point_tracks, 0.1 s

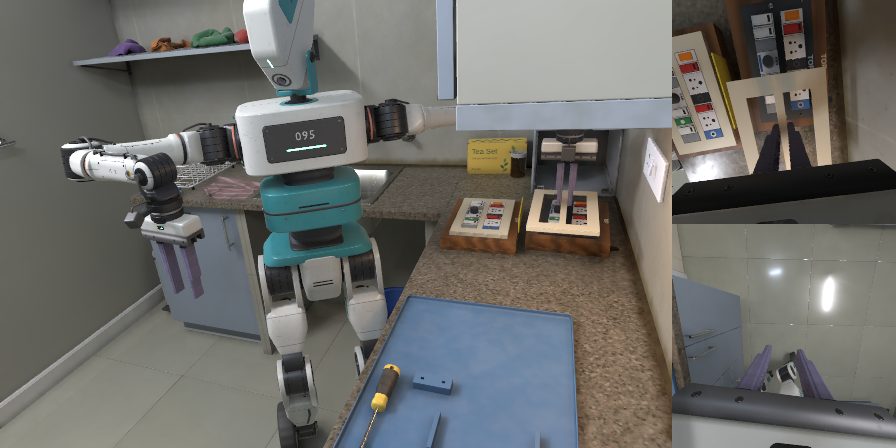R -313 136 1015, 11 91 40, -87 -11 49, 46. L 620 -65 1307, 10 92 39, 90 8 -43, 14. Base. Camera 666, -11 -91 -39
0: (172.8, 236.3, 0.968)
1: (197.9, 290.4, 0.999)
2: (175.6, 284.9, 1.031)
10: (567.2, 156.2, 1.260)
11: (570.5, 199.5, 1.299)
12: (556.7, 198.8, 1.314)
base: (0.000, 0.000, 0.000)

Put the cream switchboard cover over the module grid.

0: (172.8, 236.4, 0.968)
1: (197.9, 290.4, 0.999)
2: (175.6, 285.0, 1.031)
10: (571.2, 149.7, 1.308)
11: (571.3, 191.4, 1.350)
12: (563.5, 191.0, 1.359)
